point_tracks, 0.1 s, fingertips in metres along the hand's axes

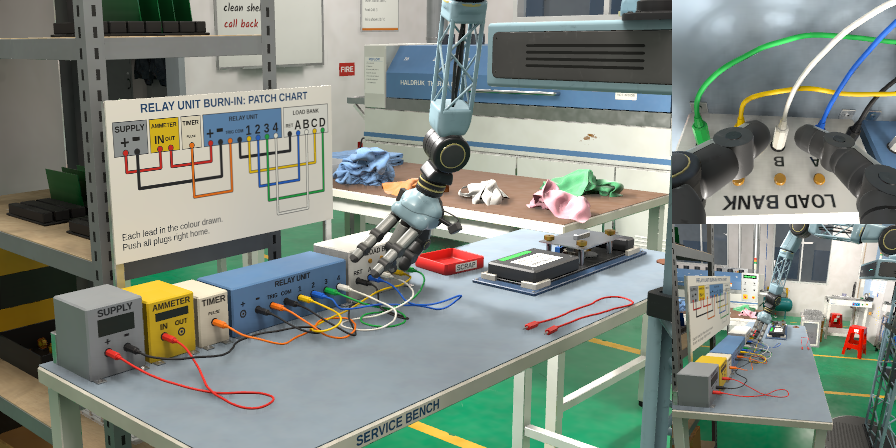R 139 84 1942, -32 87 37, -65 8 -76, 18, tips 0 -23 176, 30 124 157, 0 19 178, -30 125 157. Base. Camera 571, -1 -98 -21
0: (418.1, 213.7, 1.897)
1: (403.5, 260.6, 1.957)
2: (393.1, 262.6, 1.928)
3 thumb: (0.000, -0.023, 0.176)
4 index: (0.030, 0.124, 0.157)
5 middle: (0.000, 0.019, 0.178)
6 ring: (-0.030, 0.125, 0.157)
base: (0.000, 0.000, 0.000)

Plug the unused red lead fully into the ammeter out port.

0: (430.0, 199.7, 1.865)
1: (414.4, 248.0, 1.923)
2: (404.8, 249.6, 1.896)
3 thumb: (0.000, -0.021, 0.176)
4 index: (0.030, 0.125, 0.157)
5 middle: (0.000, 0.018, 0.178)
